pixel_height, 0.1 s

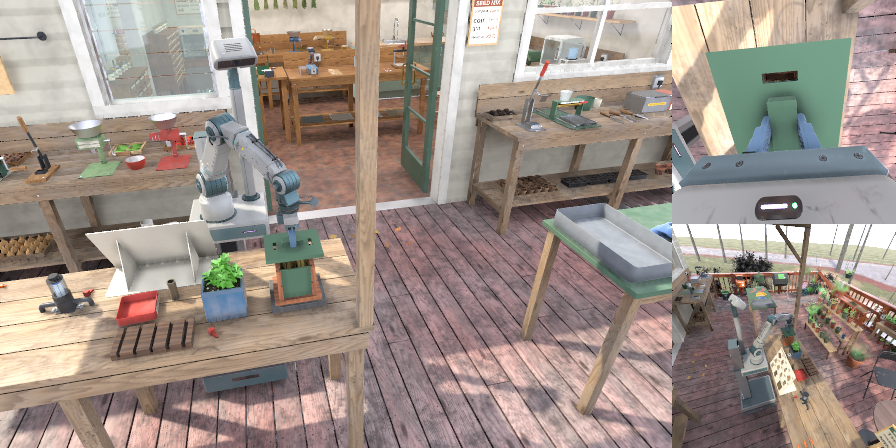R -174 788 1226, 1 100 0, 20 0 -98, 36. Base. Camera 1034, -1 51 86, 100 3 0

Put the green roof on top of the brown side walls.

R291240242500500500490 B500500500
